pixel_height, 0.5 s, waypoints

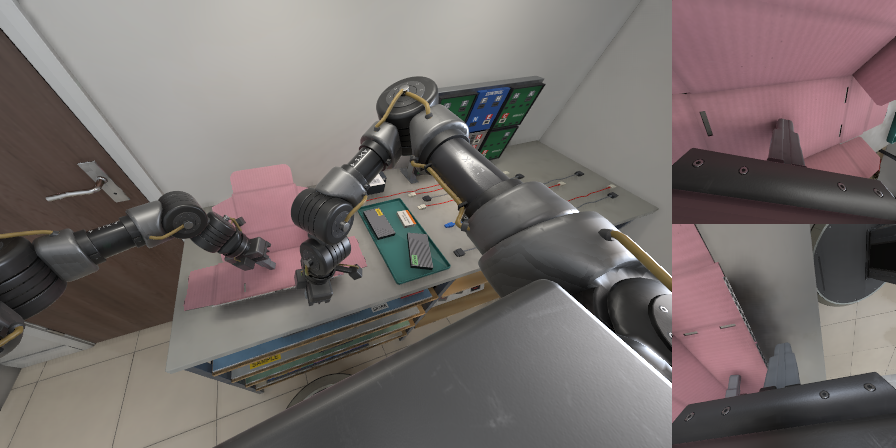R -68 551 243, -23 97 2, 26 8 -96, 0. L -195 589 347, 42 90 11, 91 -41 -3, 0. Base. Camera 605, 0 76 66, 100 0 0

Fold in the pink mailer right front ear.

R339289027489496541500 L271267004499500501500 B500500500
